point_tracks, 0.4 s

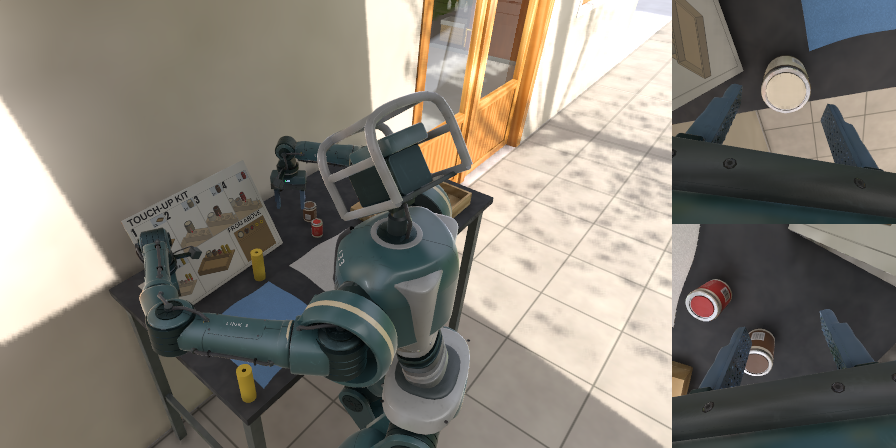R -150 -65 1594, 1 80 60, -100 -2 5, 68. L -417 208 1242, 1 79 61, 41 55 -73, 78. Base. Camera 1014, -1 -80 -60
0: (287.2, 172.3, 1.523)
1: (302.9, 203.8, 1.592)
2: (276.5, 203.3, 1.596)
10: (162.8, 269.5, 1.169)
11: (176.8, 316.7, 1.206)
12: (170.5, 291.2, 1.277)
base: (0.000, 0.000, 0.000)

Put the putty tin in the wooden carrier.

0: (288.8, 171.8, 1.527)
1: (304.4, 203.3, 1.597)
2: (278.1, 202.7, 1.601)
10: (163.4, 272.2, 1.172)
11: (177.1, 319.4, 1.209)
12: (170.7, 293.8, 1.280)
